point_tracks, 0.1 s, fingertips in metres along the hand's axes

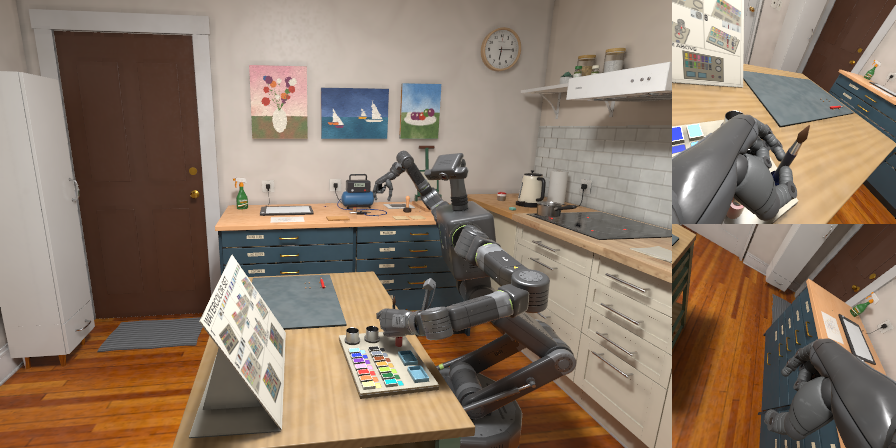R 236 -132 2046, 0 97 24, -96 -6 26, 32, tips 15 14 124, 15 79 125, 7 44 74, -10 41 66, -22 39 59. L 172 288 1217, 10 31 95, 99 8 -13, 1, tips 18 -35 107, 18 -57 108, 6 -45 65, -10 -42 58, -21 -41 53. Base. Camera 632, 0 -97 -23
0: (382.0, 173.3, 2.017)
1: (386.5, 197.2, 2.039)
2: (376.3, 196.7, 2.052)
3 thumb: (0.015, 0.014, 0.124)
4 index: (0.015, 0.079, 0.125)
5 middle: (0.007, 0.044, 0.074)
6 ring: (-0.010, 0.041, 0.066)
7 little: (-0.022, 0.039, 0.059)
10: (393.3, 314.6, 1.103)
11: (395.5, 318.5, 1.215)
12: (388.4, 317.8, 1.218)
13 thumb: (0.018, -0.035, 0.107)
14 index: (0.018, -0.057, 0.108)
15 middle: (0.006, -0.045, 0.065)
16 ring: (-0.010, -0.042, 0.058)
17 little: (-0.021, -0.041, 0.053)
base: (0.000, 0.000, 0.000)

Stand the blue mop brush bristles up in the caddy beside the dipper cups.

0: (382.1, 173.3, 2.017)
1: (386.5, 197.2, 2.039)
2: (376.3, 196.7, 2.052)
6 ring: (-0.010, 0.041, 0.065)
7 little: (-0.021, 0.039, 0.059)
10: (393.4, 316.4, 1.104)
11: (395.3, 320.3, 1.216)
12: (388.7, 319.6, 1.219)
13 thumb: (0.018, -0.038, 0.105)
14 index: (0.019, -0.053, 0.106)
base: (0.000, 0.000, -0.001)
